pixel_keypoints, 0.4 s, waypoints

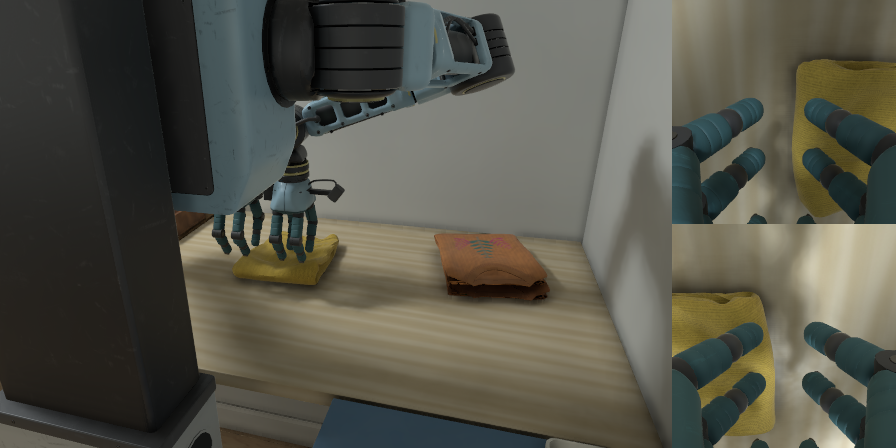R -73 45 883, 2 93 37, -27 36 -89, 24, tips 18 -20 131, 19 20 131, -19 20 131, -19 -20 131. L -177 36 912, 2 93 38, 27 -37 89, 24, tips 19 20 131, 19 -20 131, -19 -20 131, -19 21 131. Base. Camera 465, -2 -93 -38

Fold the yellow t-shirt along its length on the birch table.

R462464535469545535460563531i500501500m500501500r500500500 L403457536413539531405551538t500500500i500500500m500500500r500500500 B500500500
